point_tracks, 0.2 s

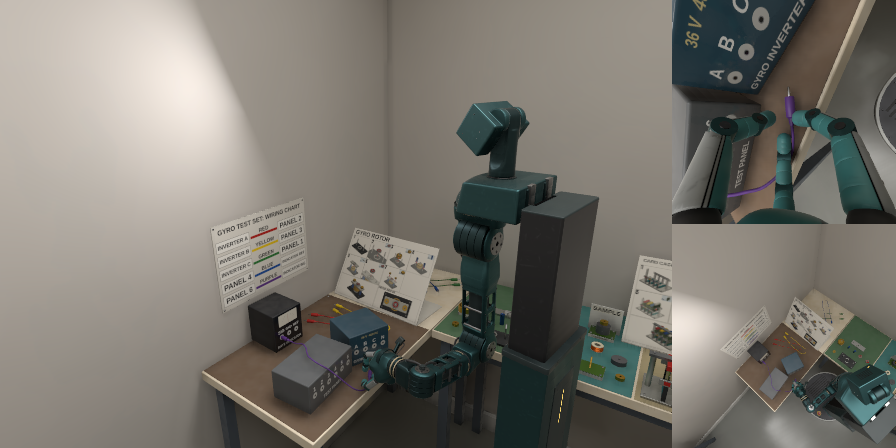R 101 463 1277, -38 50 78, 43 84 -33, 25, tips 0 -20 152, 18 10 153, -19 11 154. Base. Camera 867, -4 -95 -31
0: (386.6, 364.9, 1.184)
1: (364.6, 367.2, 1.285)
2: (371.4, 381.3, 1.270)
3: (0.000, -0.020, 0.152)
4: (0.018, 0.010, 0.153)
5: (-0.019, 0.011, 0.154)
base: (0.000, 0.000, 0.000)

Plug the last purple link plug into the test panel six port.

0: (382.9, 364.1, 1.183)
1: (364.7, 363.5, 1.292)
2: (371.0, 379.9, 1.273)
3: (0.000, -0.021, 0.152)
4: (0.019, 0.011, 0.153)
5: (-0.024, 0.014, 0.154)
